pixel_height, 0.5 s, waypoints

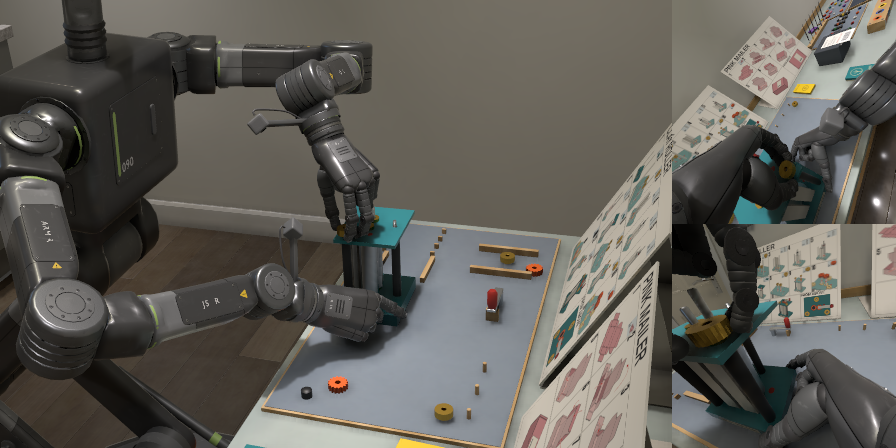R 6 795 1272, 24 64 73, 95 0 -31, 67, tips 15 -8 124, 16 102 125, 6 45 63, -10 43 56, -22 42 51. L -24 653 1289, 0 100 1, -60 -1 80, 25, tips 16 -27 124, 24 -67 125, 6 -67 125, -9 -40 60, -22 -41 54. Base. Camera 821, -3 45 89, 100 6 0

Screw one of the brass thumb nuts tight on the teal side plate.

R367310025500500500485t500526503i500475504m500499501r500500500l501499500 L343226169500411499479t500495500i500503500m500502499r500500506l501502505 B500500500
